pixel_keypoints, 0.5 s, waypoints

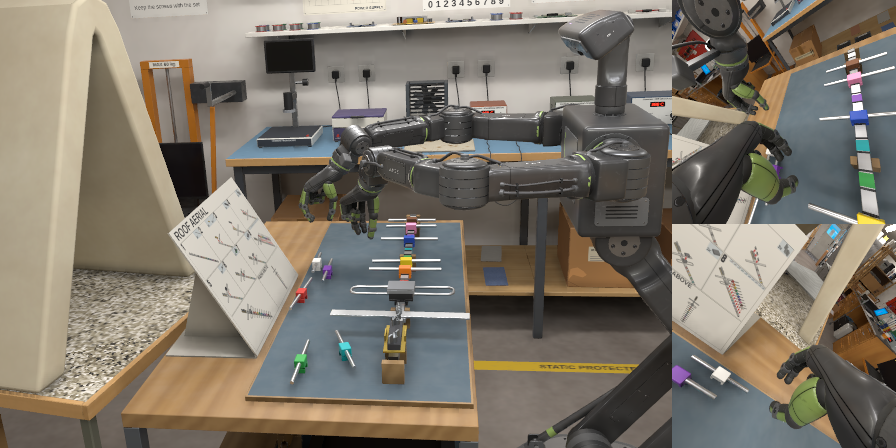R -41 -20 1865, 6 95 31, -99 2 13, 32, tips 14 23 125, 23 70 125, 6 70 125, -10 40 66, -22 39 59. L 72 17 1717, 6 95 31, 47 25 -85, 28, tips 15 -25 124, 24 -69 125, 6 -68 125, -10 -40 64, -21 -39 59. Base. Camera 683, -5 -95 -31

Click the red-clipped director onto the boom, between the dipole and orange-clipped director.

R480421500t500500500r500500500l500500500 L482460452496537456475532449t500500500i500500500m500500500r500500502l500500501 B500500500
